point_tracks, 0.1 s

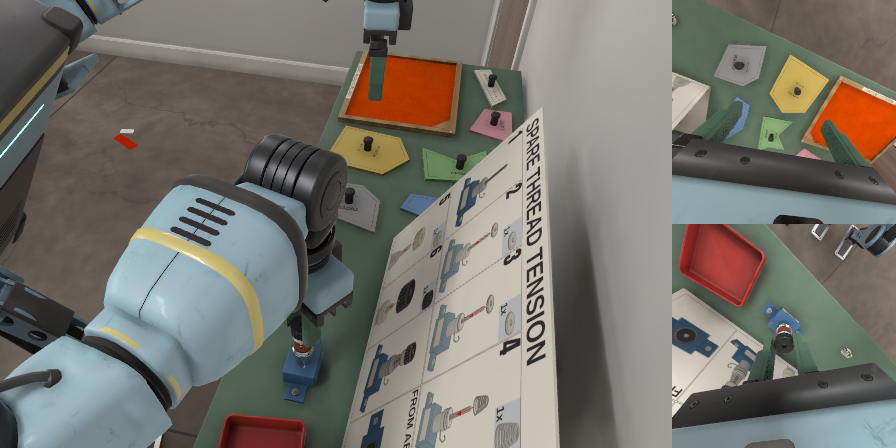R -39 113 615, -2 72 70, -66 -53 53, 26. L 63 -238 860, -3 72 69, 6 -69 72, 110. Camera 602, 3 -72 -69
0: (297.8, 250.9, 0.531)
1: (313.4, 336.5, 0.603)
2: (287.9, 310.9, 0.627)
10: (381.2, -5.4, 0.777)
11: (375.0, 52.4, 0.907)
12: (374.4, 93.0, 0.813)

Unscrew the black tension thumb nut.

0: (297.4, 250.0, 0.530)
1: (314.9, 339.8, 0.598)
2: (287.9, 306.0, 0.630)
10: (381.3, -5.4, 0.777)
11: (375.1, 52.4, 0.907)
12: (374.5, 93.0, 0.814)
